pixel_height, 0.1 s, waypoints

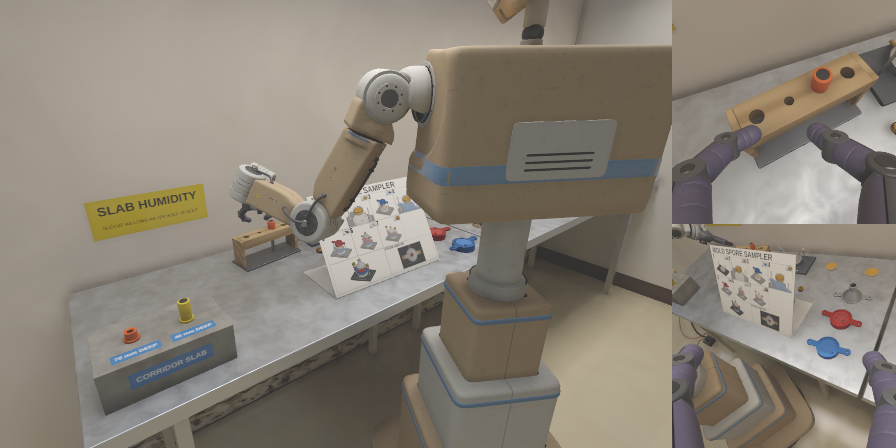R 628 149 1103, -79 58 18, 42 30 86, 126, tips 0 -74 146, 0 74 147. L -251 405 1092, -21 71 67, 95 0 30, 37, tips 0 27 146, 0 -26 147. Base. Camera 584, -1 37 93, 100 1 0

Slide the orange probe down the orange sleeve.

R553129434 L263213174501519500499t500500500i500499500 B500500500
